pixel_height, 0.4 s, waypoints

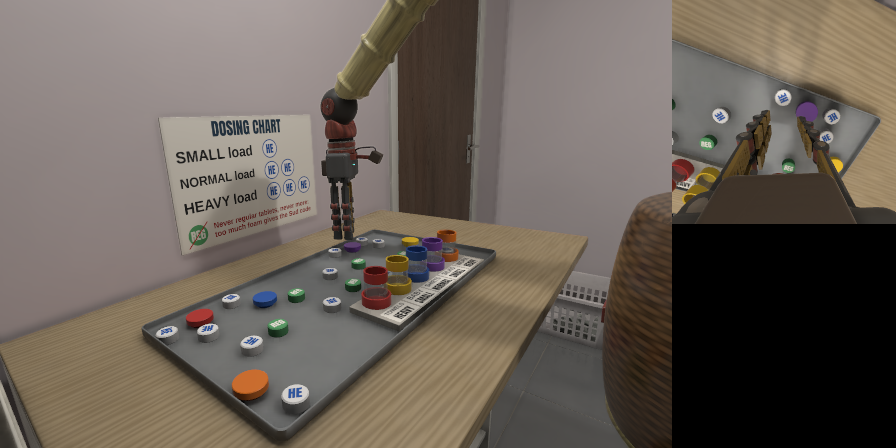R 13 238 843, 1 100 -1, 31 0 95, 43. Camera 316, -1 26 97, 100 5 0

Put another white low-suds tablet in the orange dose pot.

R333234058501496502500
